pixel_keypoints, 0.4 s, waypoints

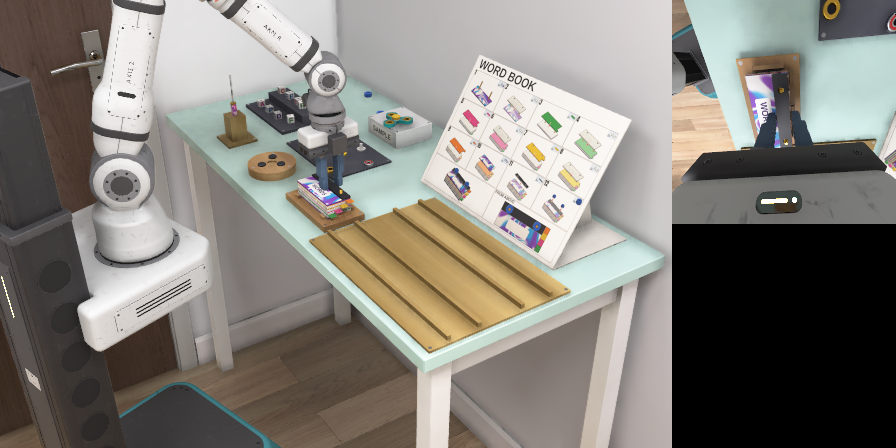R -10 -85 1613, 4 86 52, 86 -29 41, 22. Base. Camera 810, -4 -86 -51

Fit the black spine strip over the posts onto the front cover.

R491345497483433497504424498 B500500500
